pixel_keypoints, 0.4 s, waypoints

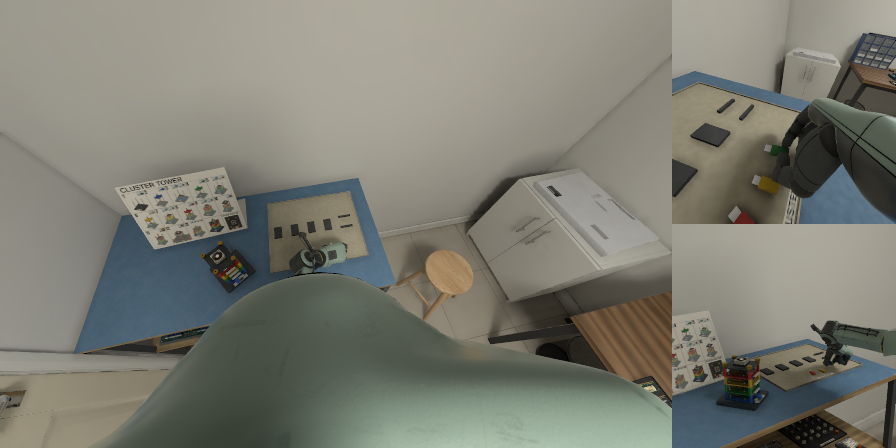R -13 115 1000, -7 10 99, 98 -16 9, 2, tips 22 40 129, 24 71 131, 8 52 81, -13 50 72. Base. Camera 941, 0 -53 -85

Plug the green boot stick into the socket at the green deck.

R478545454476545459479544459t502509496i502491495m500501496r500501496 B500500500
